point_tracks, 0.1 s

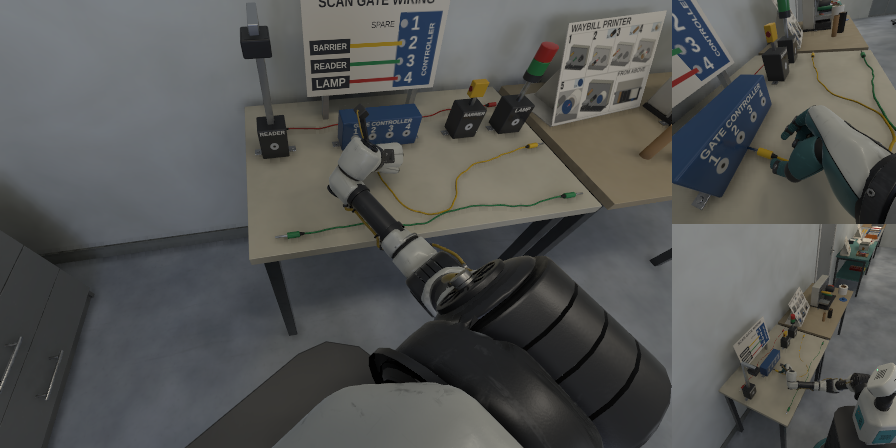R 122 -196 840, -15 -14 98, 98 -13 14, 21, tips 15 22 124, 15 72 126, 7 43 74, -10 40 66, -21 39 60. Base. Head -40 52. Camera 612, 3 -59 -81
0: (392.8, 149.2, 0.722)
1: (371.2, 154.5, 0.837)
2: (385.1, 153.1, 0.842)
3: (0.015, 0.022, 0.124)
4: (0.015, 0.072, 0.126)
5: (0.007, 0.043, 0.074)
6: (-0.010, 0.040, 0.066)
7: (-0.021, 0.039, 0.060)
base: (0.000, 0.000, 0.000)
head: (-0.696, 0.902)

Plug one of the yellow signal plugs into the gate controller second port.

0: (390.5, 149.2, 0.732)
1: (370.2, 154.4, 0.847)
2: (384.0, 153.1, 0.852)
4: (0.016, 0.072, 0.125)
head: (-0.695, 0.902)
